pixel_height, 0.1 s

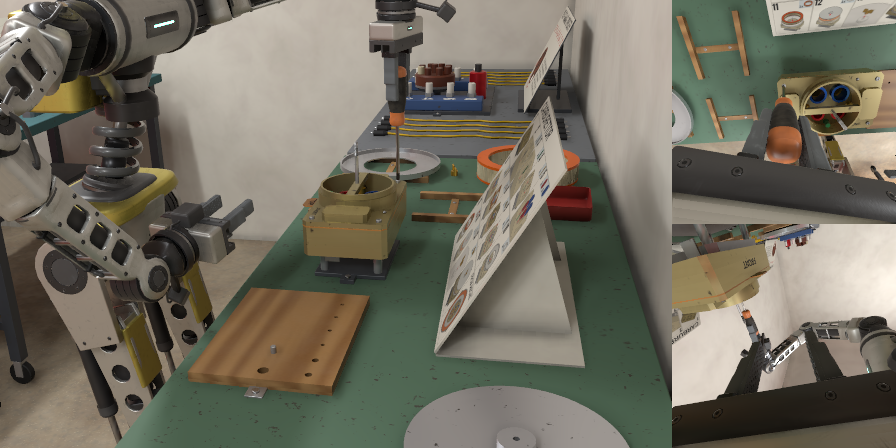R -174 378 1078, 47 -15 87, -88 1 47, 48. L 96 254 1290, 0 100 0, -51 1 -86, 29. Base. Camera 529, -1 36 93, 100 4 0

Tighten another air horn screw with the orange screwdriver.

R230205151500500500500 L397090276500500500485 B500500500
